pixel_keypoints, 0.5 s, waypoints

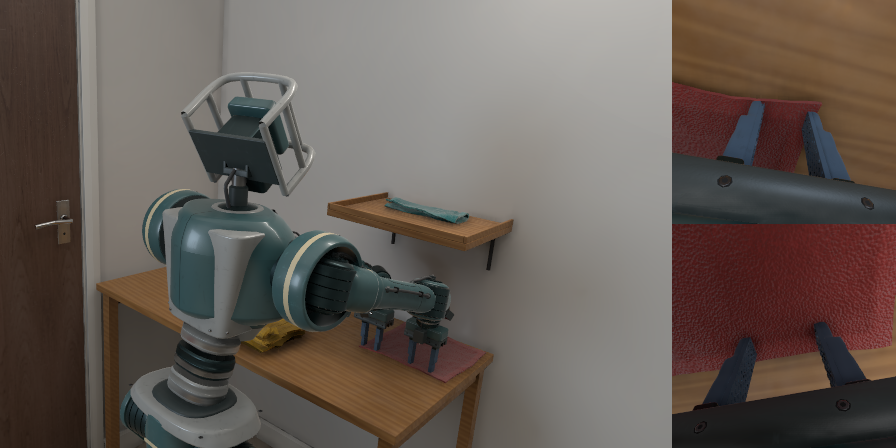R 239 391 1564, -11 96 25, 78 24 -58, 55. L 103 356 1658, -9 96 25, -78 -23 58, 36. Base. Camera 754, 8 -97 -24

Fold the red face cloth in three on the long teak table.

R590649501573701499593714502 L538623501525673502542685499 B500500500
